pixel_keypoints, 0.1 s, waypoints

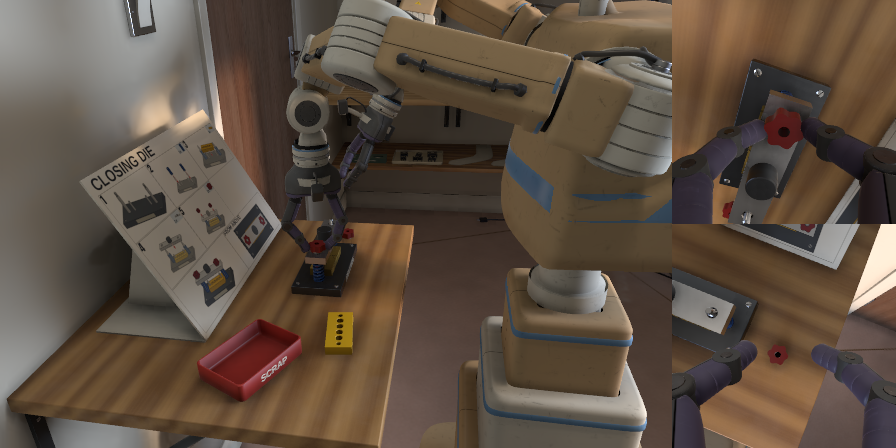R 21 -97 1107, -46 83 31, -15 -41 90, 40, tips 0 -28 146, 0 28 146. L -33 33 944, 4 90 42, -98 11 -14, 23, tips 0 20 146, 0 -20 146. Base. Camera 1301, -4 -90 -43

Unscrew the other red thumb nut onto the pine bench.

R537350499512437497507421502t500500500i500501500 L475430499474531493486524504t500488495i500519493 B501501500
